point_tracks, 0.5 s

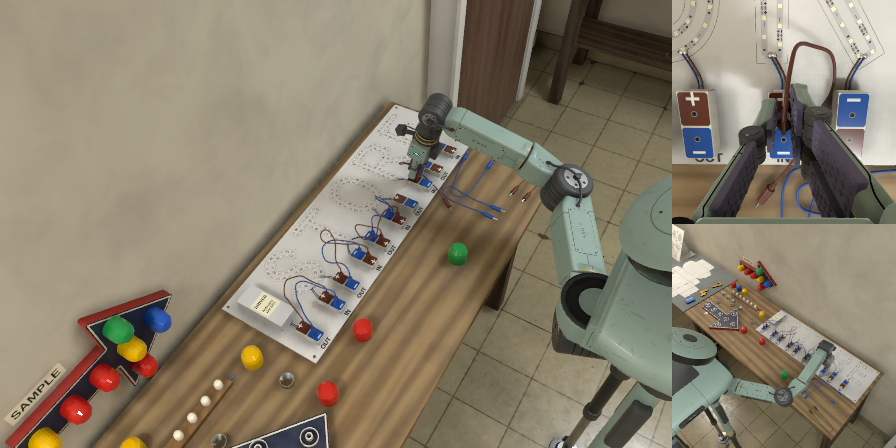R 220 -149 1687, -10 52 85, 54 -69 49, 10. Base. Camera 2102, -8 -62 -78
0: (423.0, 142.9, 1.585)
1: (410.8, 173.4, 1.680)
2: (416.0, 166.5, 1.695)
base: (0.000, 0.000, 0.000)

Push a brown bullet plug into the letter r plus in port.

0: (422.8, 147.9, 1.600)
1: (411.2, 177.5, 1.696)
2: (415.6, 171.7, 1.708)
